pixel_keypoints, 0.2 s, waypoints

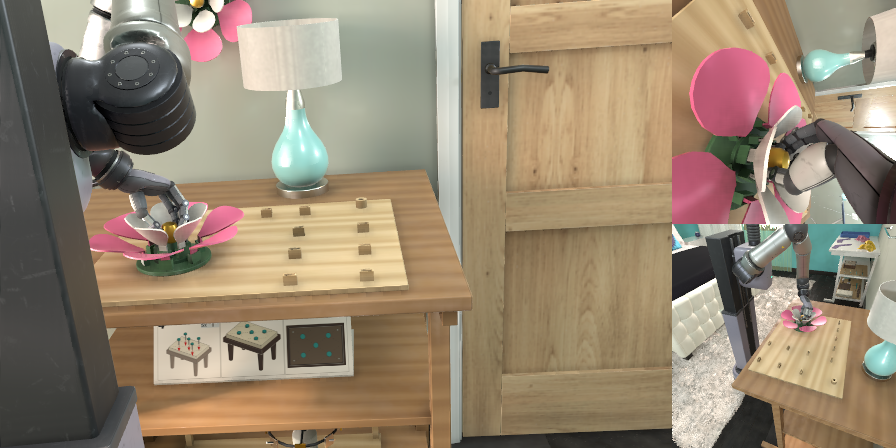R -277 9 1091, 41 91 8, 58 -32 75, 22, tips 11 23 104, 17 58 105, 4 57 105, -10 50 102. Base. Camera 1237, -7 -93 -35

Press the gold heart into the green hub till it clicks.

R304417504328520509340512498t509545470i500467484m501482492r500500500
